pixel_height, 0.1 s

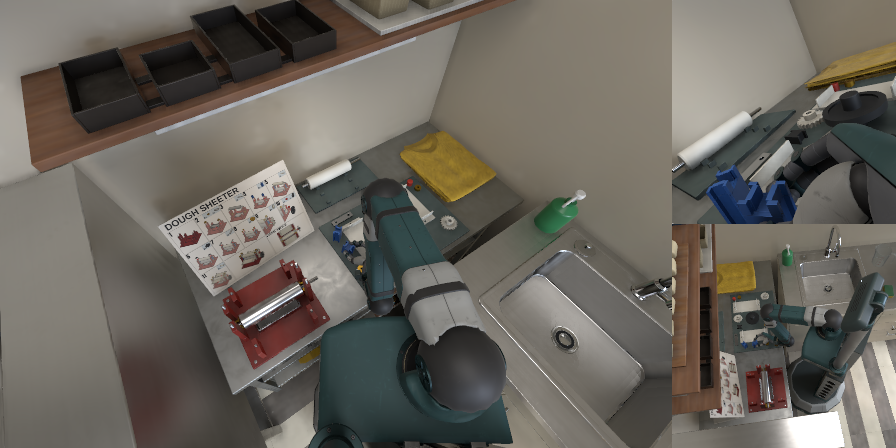R 50 918 469, -71 41 57, 63 0 78, 20, tips 15 28 124, 23 62 125, 6 63 125. Base. Camera 971, 0 85 53, 100 0 0

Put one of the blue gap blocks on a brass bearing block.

R347244078500498500485t501510497i500496498m500495498 B500500500
